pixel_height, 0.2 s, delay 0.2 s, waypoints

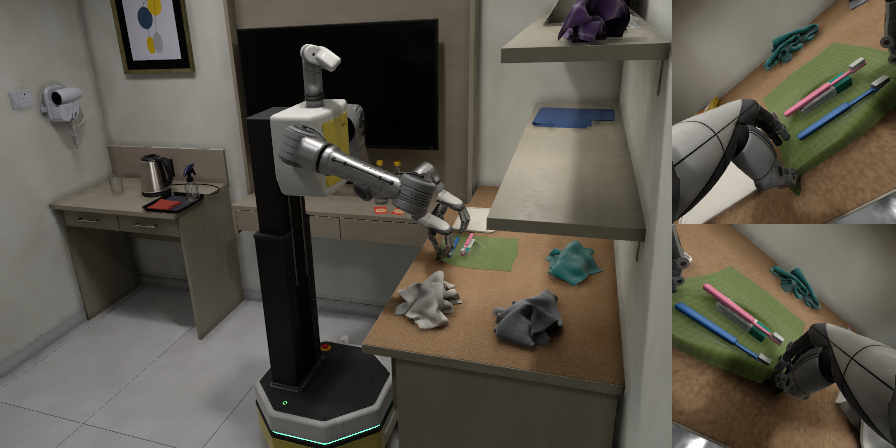R 303 853 1864, 1 100 -1, 93 -1 -38, 0, tips 18 47 132, 26 61 135, 6 59 134, -11 56 131. L 381 854 2070, 0 100 -1, -93 0 37, 46, tips 13 -20 134, 25 -82 136, 7 -82 135, -12 -83 131. Base. Camera 887, -2 36 93, 100 7 0

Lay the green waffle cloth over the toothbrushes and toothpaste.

R440251033500501500501t501516493i498489496m500495498r500500500 L450227033500501499499t500501500i501500500m500500500r500500500 B500500500
